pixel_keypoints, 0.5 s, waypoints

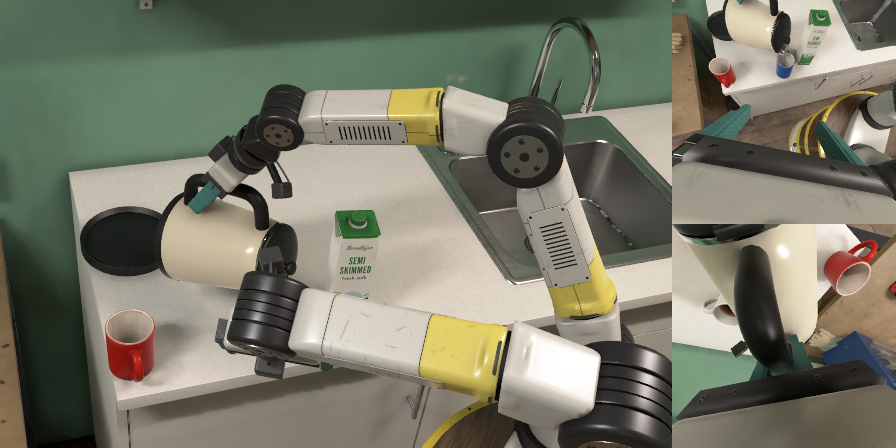R -221 -40 1529, -55 44 71, -47 53 -70, 23. L -72 164 1176, -2 28 96, 98 17 -3, 110. Camera 2140, 11 -75 -65

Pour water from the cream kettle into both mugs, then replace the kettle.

R407408494374454489367463500 L439667500
